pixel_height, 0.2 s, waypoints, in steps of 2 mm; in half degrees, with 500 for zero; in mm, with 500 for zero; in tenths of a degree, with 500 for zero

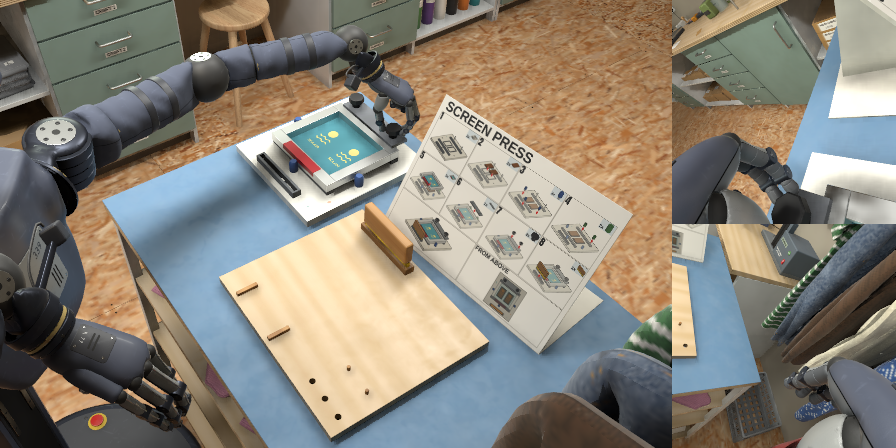R -235 734 425, 0 100 0, 99 0 -15, 96, tips 15 -12 123, 21 106 124, 4 106 125, -13 107 122, -28 104 102. L 133 987 1239, 0 100 0, -99 0 16, 30, tips 15 -23 125, 25 -68 125, 6 -68 126, -10 -42 56, -22 -42 51. Base. Camera 1933, 0 72 69, 100 0 0

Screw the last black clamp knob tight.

R133392600t500500500 L392126473500476500504t500503500i500496500m500497500r500501501l501501501 B500500500
